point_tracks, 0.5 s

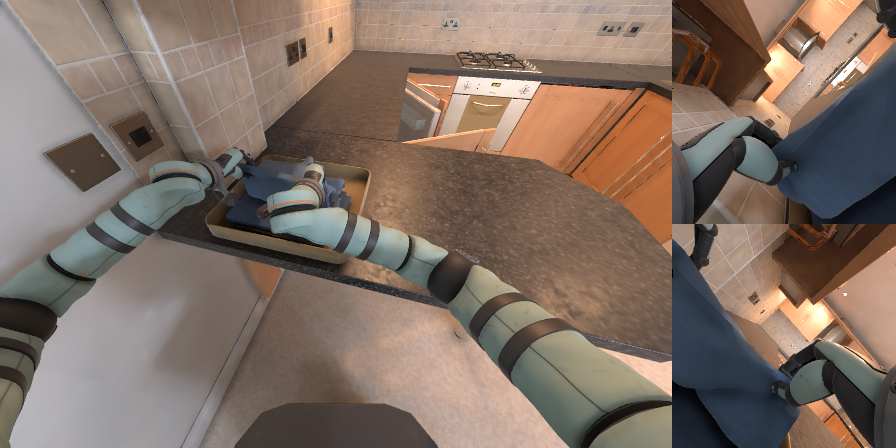R -42 -91 546, 12 14 98, 16 -98 12, 0, tips 14 36 103, 17 50 106, 5 49 106. L -226 -137 590, 16 14 98, -23 97 -10, 3, tips 12 -33 103, 17 -48 105, 6 -50 106. Base. Head 0 39. Camera 1363, 0 -69 -73
0: (305.0, 166.6, 0.428)
1: (316.9, 189.5, 0.545)
2: (318.3, 181.5, 0.547)
3: (0.014, 0.036, 0.103)
4: (0.017, 0.050, 0.106)
5: (0.005, 0.049, 0.106)
10: (218.6, 149.7, 0.473)
11: (247.9, 175.0, 0.589)
12: (250.2, 166.7, 0.591)
13: (0.012, -0.033, 0.103)
14: (0.017, -0.048, 0.105)
15: (0.006, -0.050, 0.106)
base: (0.000, 0.000, 0.000)
head: (0.002, 0.680)

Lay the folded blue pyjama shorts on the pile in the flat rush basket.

0: (301.7, 182.9, 0.430)
1: (313.6, 206.5, 0.544)
2: (315.2, 198.7, 0.548)
3: (0.018, 0.067, 0.084)
4: (0.016, 0.024, 0.092)
5: (0.004, 0.036, 0.099)
10: (216.7, 163.9, 0.475)
11: (245.0, 189.5, 0.589)
12: (247.5, 182.5, 0.593)
13: (0.017, -0.065, 0.085)
14: (0.016, -0.023, 0.092)
15: (0.004, -0.036, 0.098)
